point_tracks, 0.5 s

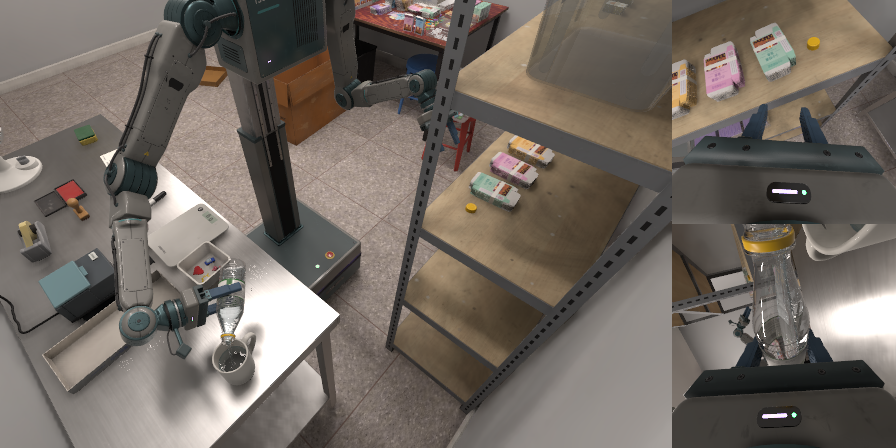R -248 173 867, 80 -20 56, -31 66 68, 56. L 361 -256 1141, 44 89 12, -89 45 -9, 46. Camera 1740, -3 -65 -76
0: (181.7, 310.8, 0.800)
1: (235.0, 285.5, 0.841)
2: (231.3, 301.8, 0.893)
10: (432.7, 108.3, 1.126)
11: (438.8, 147.6, 1.138)
12: (456.6, 138.8, 1.144)

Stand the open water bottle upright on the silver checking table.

0: (184.7, 300.3, 0.806)
1: (239.5, 284.1, 0.861)
2: (233.6, 306.9, 0.890)
10: (432.6, 108.2, 1.127)
11: (438.7, 147.5, 1.138)
12: (456.6, 138.7, 1.144)
